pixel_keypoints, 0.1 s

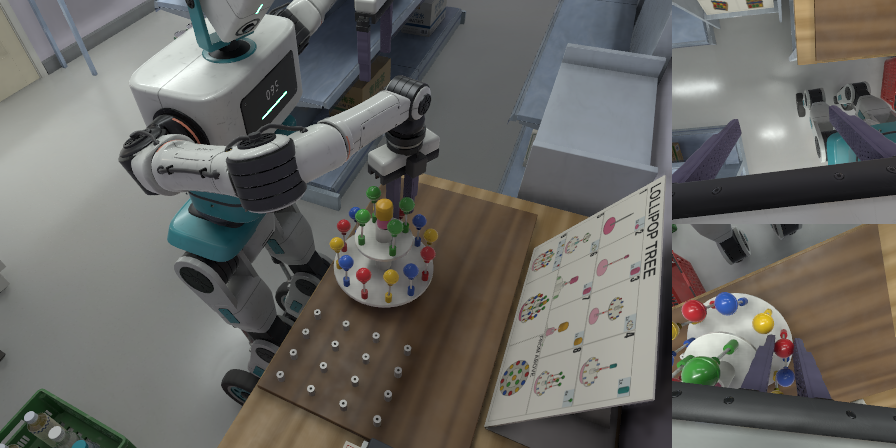R 131 -28 965, 6 68 73, 83 -44 34, 26. L 93 -385 1128, 6 68 73, -40 69 -61, 128. Base. Camera 823, -6 -68 -73

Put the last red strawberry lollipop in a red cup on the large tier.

R566409500552487498574468502 L538179500 B500500500
